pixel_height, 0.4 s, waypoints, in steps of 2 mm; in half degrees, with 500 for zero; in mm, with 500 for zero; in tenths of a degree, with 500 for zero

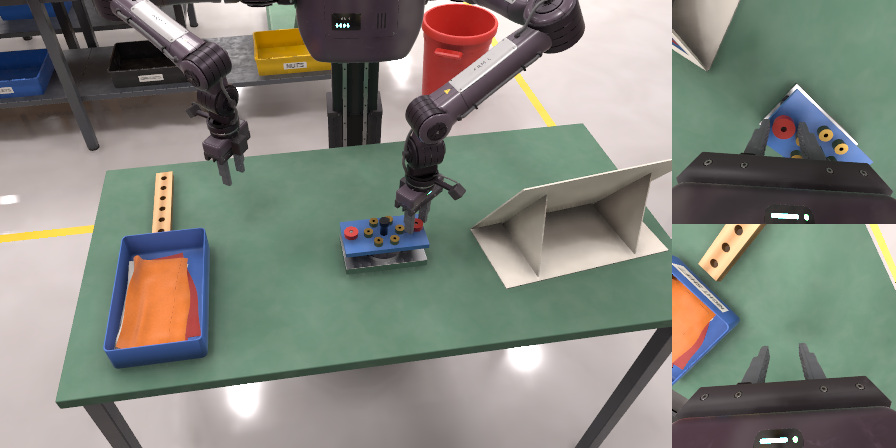R -250 852 1000, 1 100 0, 46 -1 89, 42. L 169 919 901, 0 100 1, -70 1 -71, 40. Base. Camera 1872, -1 72 70, 100 1 0

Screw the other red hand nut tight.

R233172510500500500500 L415222475500454500500 B500500500
